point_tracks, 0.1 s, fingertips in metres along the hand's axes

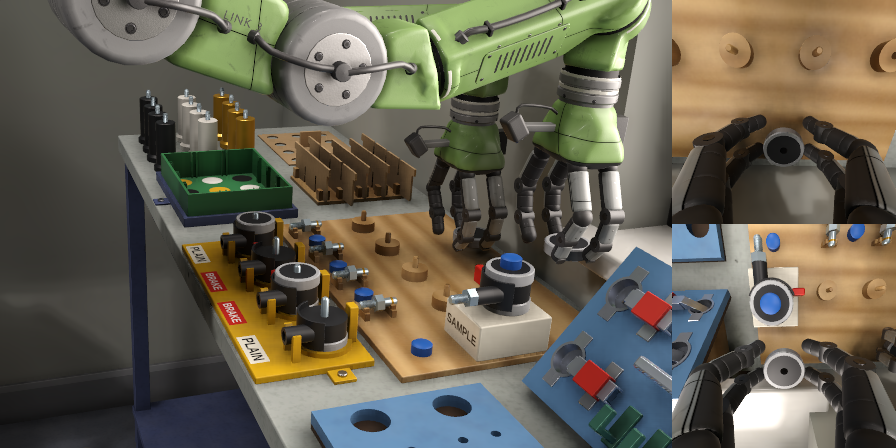R 237 16 930, -9 94 34, -35 -35 87, 40, tips 18 -28 146, 18 28 147, -18 30 147, -18 -31 147. L 163 10 1141, -5 93 36, -36 -35 86, 40, tips 18 28 147, 18 -28 147, -18 -31 147, -18 31 147. Base. Camera 442, 5 -93 -36
0: (579.4, 128.2, 0.889)
1: (574.7, 248.7, 0.904)
2: (542.3, 228.1, 0.956)
3 thumb: (0.018, -0.028, 0.146)
4 index: (0.018, 0.028, 0.147)
5 middle: (-0.018, 0.030, 0.147)
6 ring: (-0.018, -0.031, 0.147)
10: (470.0, 141.6, 1.098)
11: (449.5, 222.4, 1.167)
12: (471.6, 238.9, 1.115)
13 thumb: (0.018, 0.028, 0.147)
14 index: (0.018, -0.028, 0.147)
15 middle: (-0.018, -0.031, 0.147)
16 ring: (-0.018, 0.031, 0.147)
base: (0.000, 0.000, 0.000)

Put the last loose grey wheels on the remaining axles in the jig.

0: (538.9, 112.9, 0.887)
1: (534.5, 234.1, 0.901)
2: (504.1, 214.2, 0.953)
5 middle: (-0.018, 0.023, 0.146)
6 ring: (-0.018, -0.023, 0.145)
10: (454.1, 112.9, 1.074)
11: (433.9, 197.1, 1.143)
12: (456.0, 213.0, 1.091)
13 thumb: (0.018, 0.028, 0.146)
14 index: (0.018, -0.028, 0.146)
15 middle: (-0.018, -0.022, 0.145)
16 ring: (-0.018, 0.021, 0.145)
